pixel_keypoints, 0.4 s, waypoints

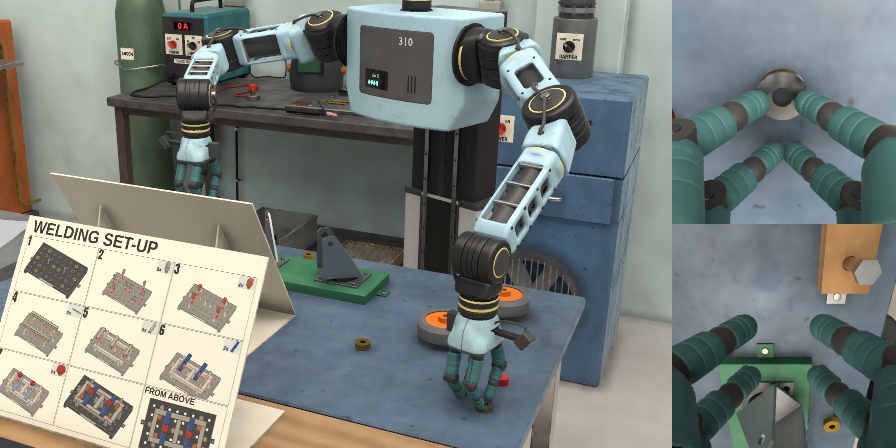R -296 -60 1877, -1 95 33, 41 -30 87, 30, tips 19 -23 131, 19 23 131, -19 23 131, -19 -23 131. L 209 257 1328, 0 95 32, -63 25 -73, 14, tips 19 14 131, 19 -16 131, -19 -7 131, -19 7 131. Base. Camera 1495, 1 -95 -33

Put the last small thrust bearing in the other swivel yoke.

R361376499356463498370451501t500500500i500500500m500500500r500500500 L636633502628743506636736499t500494498i500510497m500508496r500492496 B500500500
